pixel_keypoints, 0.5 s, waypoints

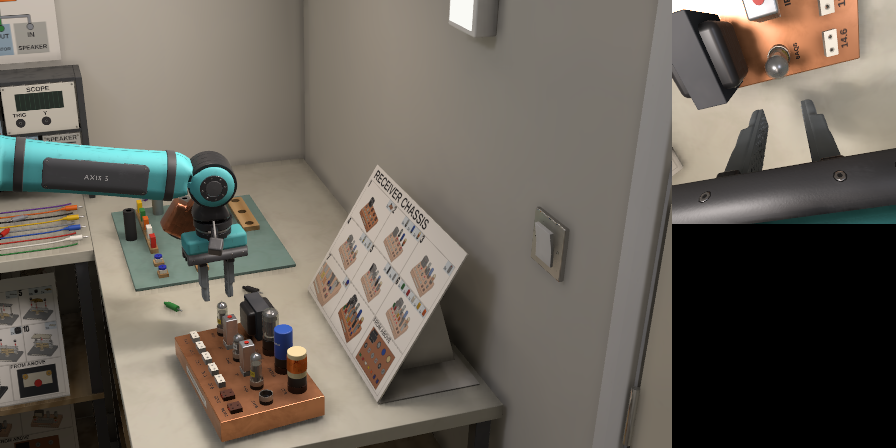R -220 125 1724, 0 91 42, -92 16 -35, 33. Base. Camera 948, 0 -91 -42

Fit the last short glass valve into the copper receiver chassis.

R373443610389519607363525608 B500500500
